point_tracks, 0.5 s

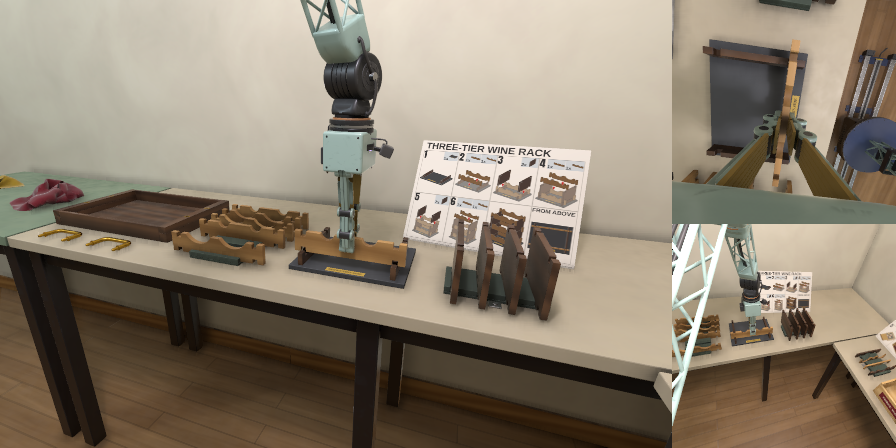R 28 37 794, -1 94 33, -33 31 -89, 11. Base. Camera 377, 1 -94 -33
0: (348.9, 187.3, 0.754)
1: (349.5, 237.3, 0.807)
2: (345.4, 242.1, 0.780)
base: (0.000, 0.000, 0.000)

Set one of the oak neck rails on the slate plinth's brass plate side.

0: (348.4, 196.4, 0.760)
1: (348.4, 246.2, 0.809)
2: (345.7, 249.6, 0.791)
